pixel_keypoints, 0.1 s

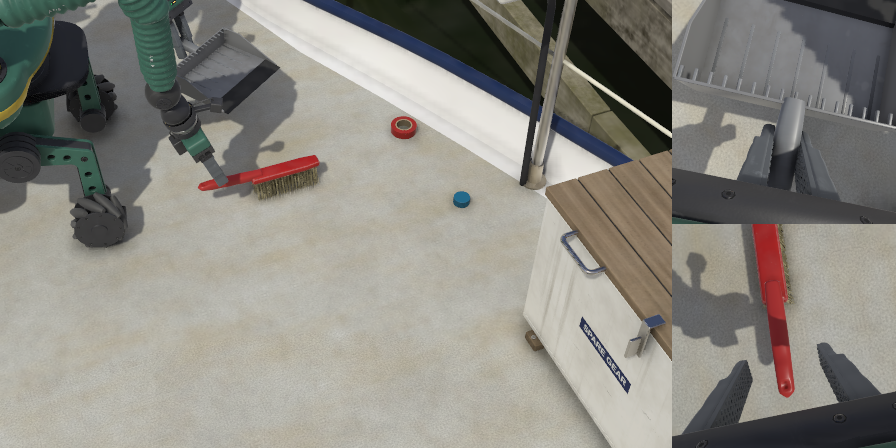R -265 -121 2338, 30 54 79, 44 65 -62, 70. L -362 -419 2597, 28 78 56, -56 61 -57, 22. Base. Camera 1736, 0 -69 -73

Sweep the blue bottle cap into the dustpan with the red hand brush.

R362378513378408512392447511 L332174500348243502353237497 B500500500
